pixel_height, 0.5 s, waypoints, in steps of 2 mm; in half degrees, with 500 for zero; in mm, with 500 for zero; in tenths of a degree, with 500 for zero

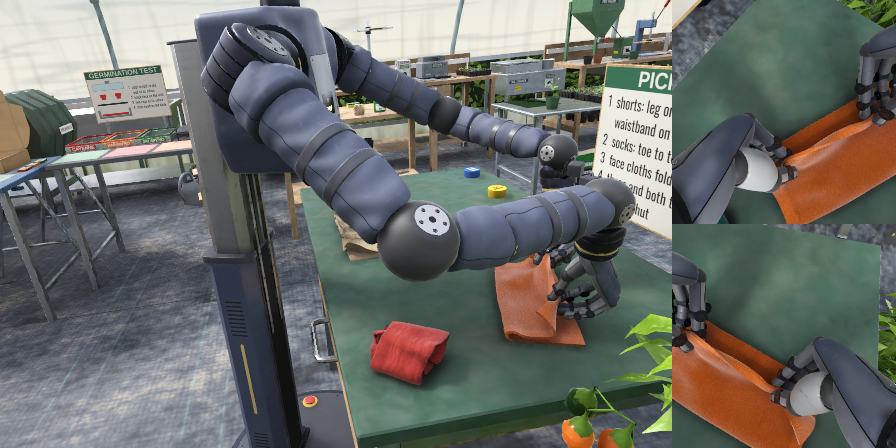R 357 453 670, -48 78 39, 82 56 -10, 1, tips 15 36 126, 21 52 126, 4 51 125, -13 47 121, -28 49 109. L 386 453 806, -61 78 -14, -78 -56 27, 0, tips 15 -36 126, 23 -49 125, 4 -51 125, -12 -45 121, -27 -49 109. Base. Camera 1317, -3 38 92, 100 9 0

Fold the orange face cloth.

R564302427500500502499t502522491i499489496m501494497r500500500l500501500 L546264427501500502500t502477492i497510496m500504498r500500500l500500500 B500500500
